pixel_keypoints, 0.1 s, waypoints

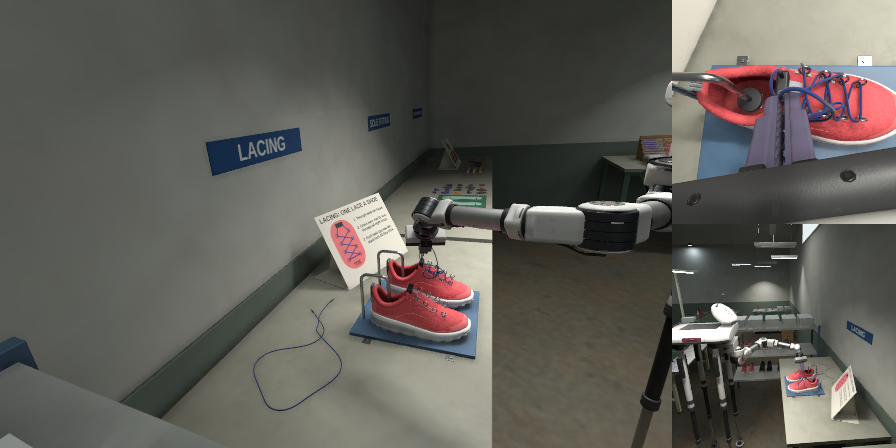R 276 80 1067, 18 49 85, 98 -3 -19, 4. Base. Camera 639, -9 -94 -32

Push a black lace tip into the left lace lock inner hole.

R586512517581539515586538516 B500500500
